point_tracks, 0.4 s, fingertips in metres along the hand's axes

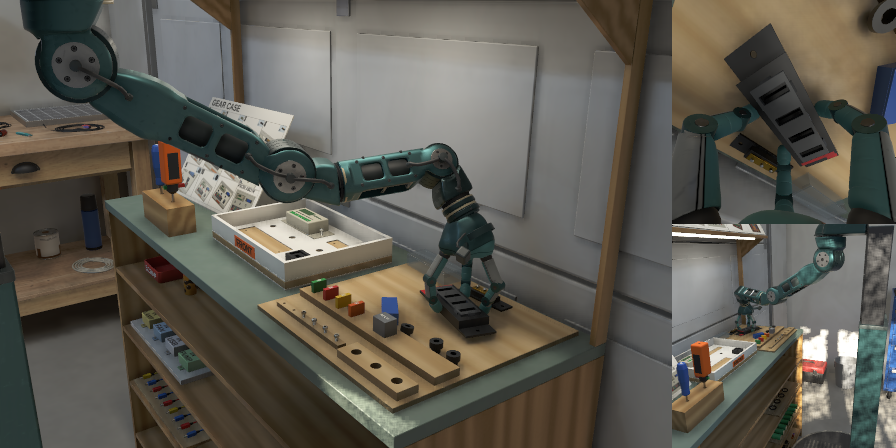R 224 135 1192, 1 95 32, -72 -22 66, 68, tips 0 -40 152, 42 24 153, -33 19 152. Base. Camera 1389, -1 -95 -32
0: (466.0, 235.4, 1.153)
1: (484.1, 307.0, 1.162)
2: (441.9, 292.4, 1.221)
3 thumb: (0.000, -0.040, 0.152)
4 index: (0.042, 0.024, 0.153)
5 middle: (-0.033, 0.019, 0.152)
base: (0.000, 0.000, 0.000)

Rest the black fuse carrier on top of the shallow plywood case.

0: (428.6, 211.9, 1.178)
1: (445.1, 279.7, 1.198)
2: (408.0, 271.5, 1.235)
3 thumb: (0.000, -0.036, 0.151)
4 index: (0.027, 0.016, 0.150)
5 middle: (-0.028, 0.016, 0.150)
base: (0.000, 0.000, 0.001)
